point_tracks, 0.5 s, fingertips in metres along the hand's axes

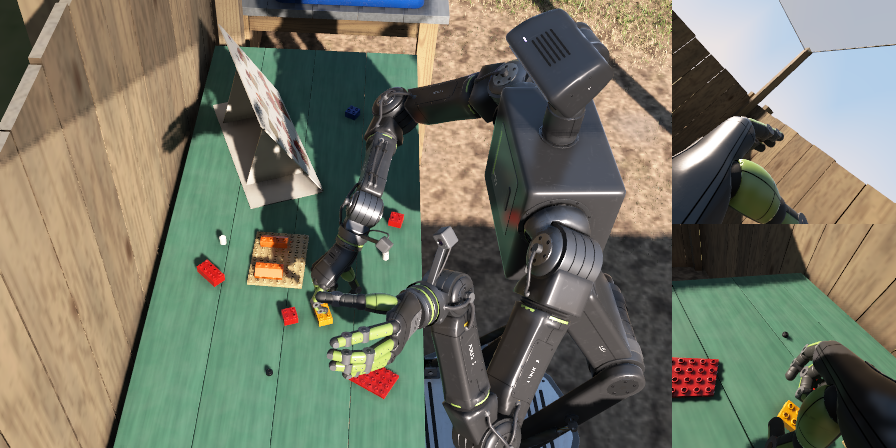R 4 175 1761, 14 82 56, -86 38 -34, 30, tips 15 16 111, 16 79 114, 6 44 73, -10 41 65, -21 39 59. L -7 128 1082, -98 -4 -21, -17 -45 88, 96, tips 15 12 123, 21 -106 124, 4 -106 125, -13 -107 122, -28 -104 102. Base. Camera 1512, 2 -67 -74
0: (329.0, 260.2, 1.694)
1: (346.9, 299.7, 1.770)
2: (327.0, 309.3, 1.753)
3 thumb: (0.015, 0.016, 0.111)
4 index: (0.016, 0.079, 0.114)
5 middle: (0.006, 0.044, 0.073)
6 ring: (-0.010, 0.041, 0.065)
7 little: (-0.021, 0.039, 0.059)
10: (417.1, 320.8, 1.107)
11: (323.1, 296.5, 1.133)
12: (337.6, 345.3, 1.032)
13 thumb: (0.015, 0.012, 0.123)
14 index: (0.021, -0.106, 0.124)
15 middle: (0.004, -0.106, 0.125)
16 ring: (-0.013, -0.107, 0.122)
17 little: (-0.028, -0.104, 0.102)
base: (0.000, 0.000, 0.000)

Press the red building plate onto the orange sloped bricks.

0: (366.7, 302.5, 1.634)
1: (377.4, 331.0, 1.732)
2: (360.9, 347.3, 1.706)
3 thumb: (0.016, 0.013, 0.111)
4 index: (0.015, 0.081, 0.111)
5 middle: (0.006, 0.044, 0.075)
6 ring: (-0.010, 0.041, 0.066)
7 little: (-0.021, 0.039, 0.060)
10: (417.1, 321.1, 1.107)
11: (323.1, 296.7, 1.133)
12: (337.5, 345.6, 1.031)
